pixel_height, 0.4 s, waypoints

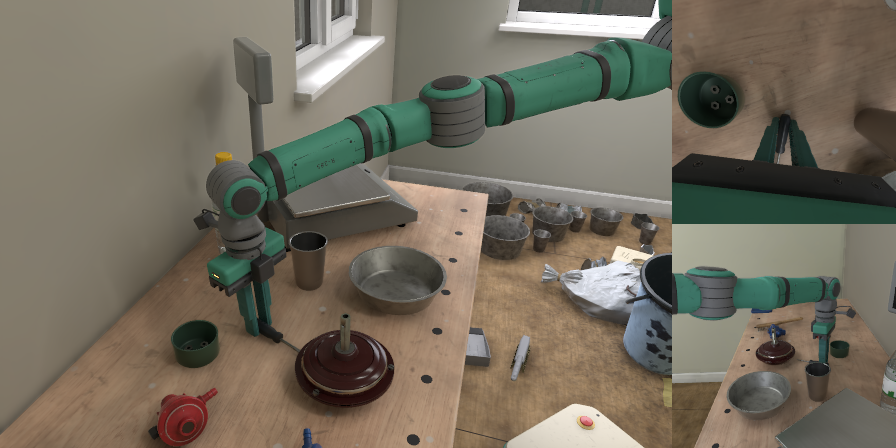R -134 621 724, 5 100 6, 64 -8 77, 20. Camera 637, 0 50 87, 100 -1 0

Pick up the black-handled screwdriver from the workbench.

R263323020492498505496
